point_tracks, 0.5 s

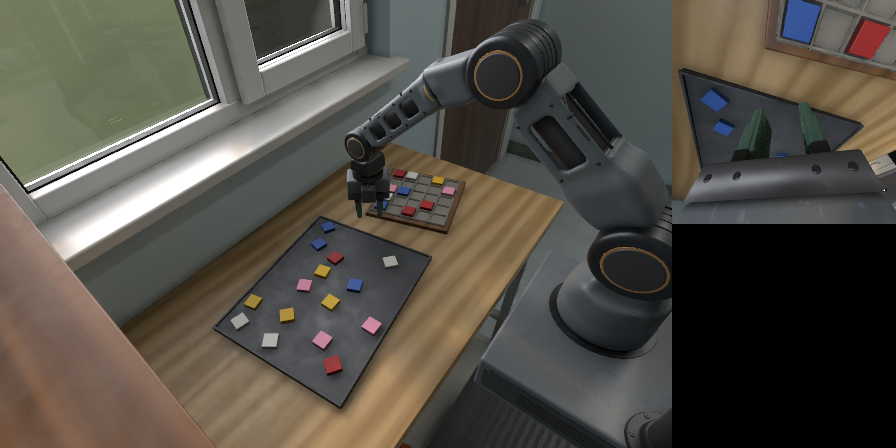R 81 -36 938, 9 74 67, 99 -4 -9, 37. Base. Camera 689, -9 -74 -67
0: (366.6, 166.9, 0.858)
1: (356.7, 208.5, 0.941)
2: (380.2, 207.5, 0.936)
base: (0.000, 0.000, 0.000)

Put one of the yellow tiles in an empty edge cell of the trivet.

0: (349.6, 193.4, 0.794)
1: (341.3, 239.0, 0.868)
2: (364.8, 231.6, 0.879)
base: (0.000, 0.000, -0.001)
